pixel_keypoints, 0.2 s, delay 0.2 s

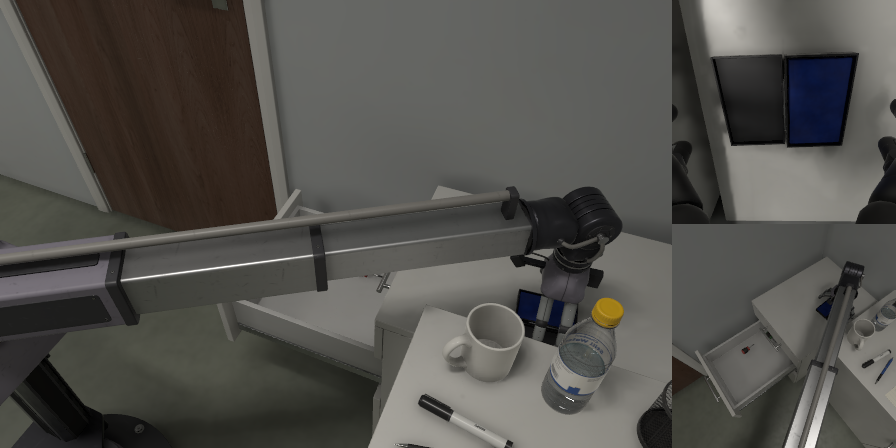R 383 160 982, 5 68 73, 34 -70 63, 126, tips 18 -91 135, 18 91 135, -18 91 135, -18 -91 135. Camera 1485, -4 -70 -71

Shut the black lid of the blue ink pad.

R724584520t500500500i500500500m500500500r500500500
